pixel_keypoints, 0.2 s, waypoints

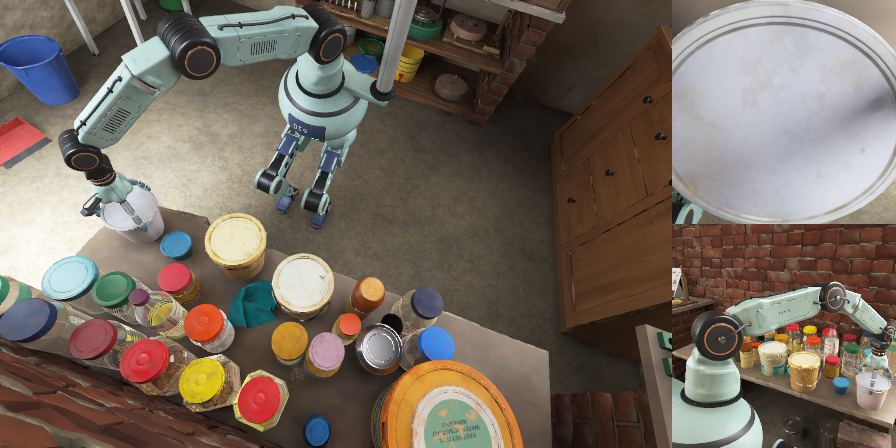R -622 -45 927, -13 50 86, -68 -67 29, 142, tips 0 -85 144, 72 39 146, -72 39 146. Base. Camera 977, 13 -50 -86

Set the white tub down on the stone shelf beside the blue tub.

R276440503309503502283451503t500498499i502501499m498501499
